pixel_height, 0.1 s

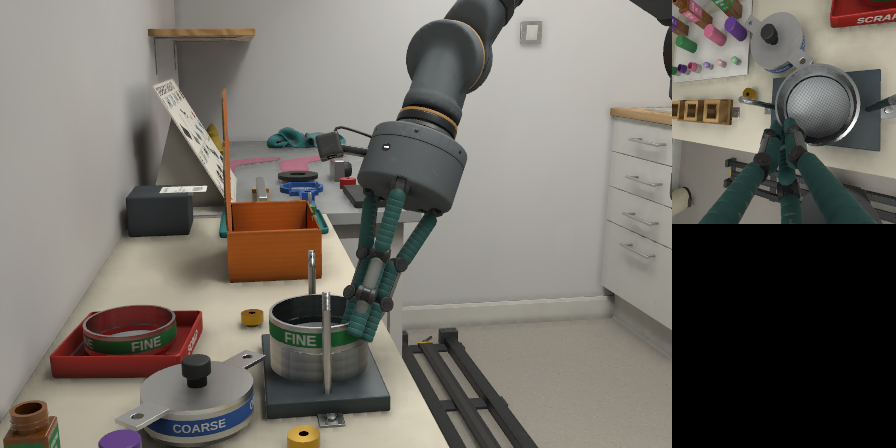R 19 258 657, -34 85 -41, -75 2 66, 6. Camera 325, 0 23 97, 100 1 0

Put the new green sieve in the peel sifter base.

R357326066500500500513
